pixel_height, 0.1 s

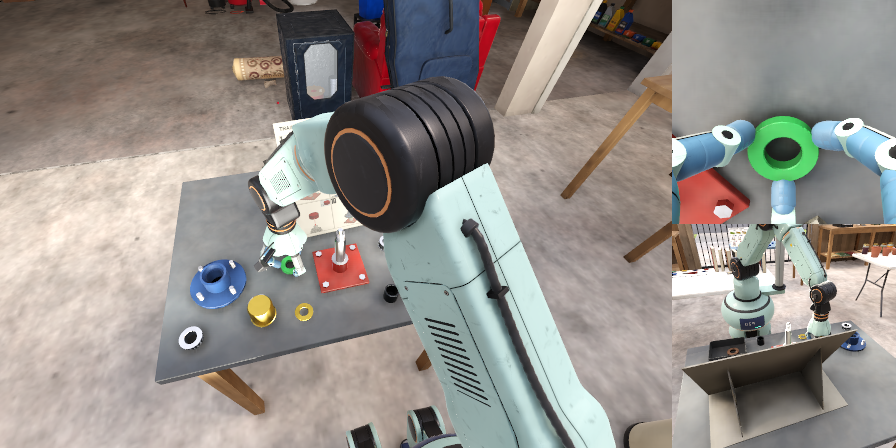R -114 629 398, -1 100 0, -57 -1 82, 44, tips 0 -31 146, 25 15 146, -26 14 146. Base. Camera 650, 0 77 64, 100 0 0

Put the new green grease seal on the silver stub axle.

R288256047500499500485t500514496i484489493m515491494 B500500500
